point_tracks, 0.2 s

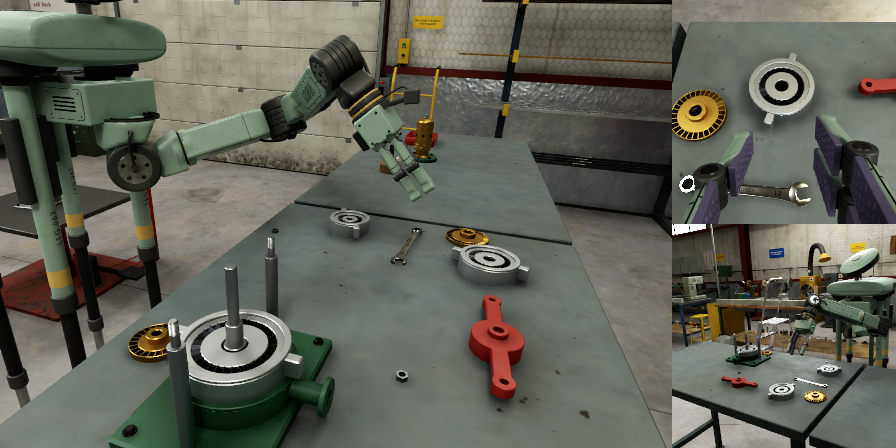R 147 -73 743, 60 80 10, -31 35 -88, 46. Base. Camera 359, 4 -92 -38
0: (379.1, 123.9, 0.731)
1: (422.1, 175.9, 0.772)
2: (416.8, 185.9, 0.714)
base: (0.000, 0.000, 0.000)

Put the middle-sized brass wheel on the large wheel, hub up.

0: (406.5, 126.0, 0.755)
1: (438.3, 180.9, 0.804)
2: (434.5, 190.8, 0.746)
